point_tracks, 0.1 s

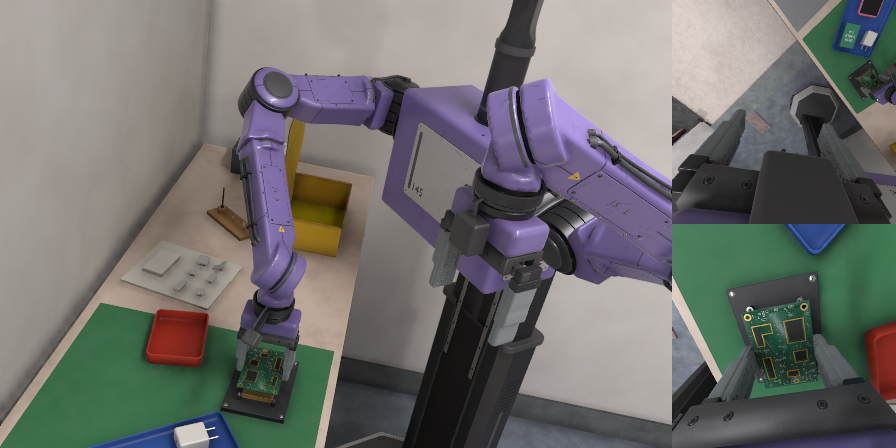R -126 249 1251, -16 84 52, -98 -21 3, 71. L 147 85 771, -15 85 51, -49 -52 70, 94. Base. Camera 918, 15 -85 -51
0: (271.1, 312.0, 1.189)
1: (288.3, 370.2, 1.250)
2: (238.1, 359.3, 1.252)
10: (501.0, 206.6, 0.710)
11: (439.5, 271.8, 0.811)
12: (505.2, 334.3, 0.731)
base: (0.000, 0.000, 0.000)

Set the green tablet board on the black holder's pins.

0: (271.3, 315.4, 1.189)
1: (284.2, 372.7, 1.250)
2: (242.7, 363.6, 1.253)
10: (500.4, 205.9, 0.711)
11: (439.1, 271.2, 0.812)
12: (504.8, 333.5, 0.732)
